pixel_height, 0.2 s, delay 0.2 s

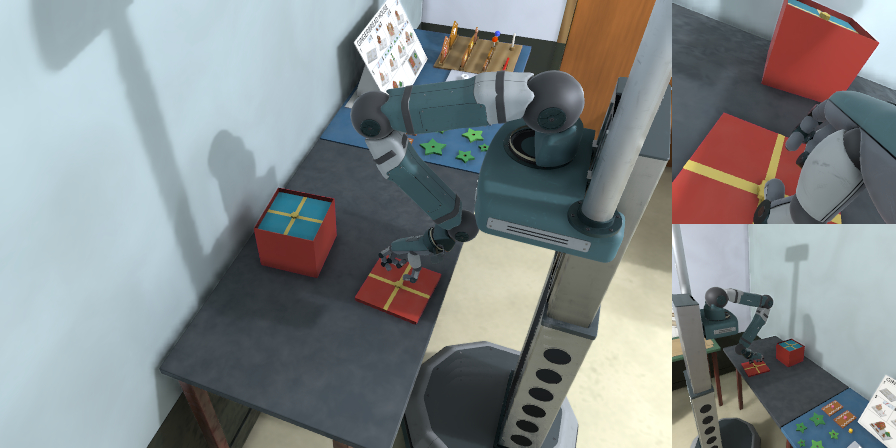R 108 1163 954, -25 94 -25, -80 -5 60, 21, tips 16 22 107, 17 72 108, 6 43 74. Base. Camera 1213, -3 71 70, 100 4 0

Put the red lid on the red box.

R397277046498501501499t500502500i500498500m500500499 B500500500
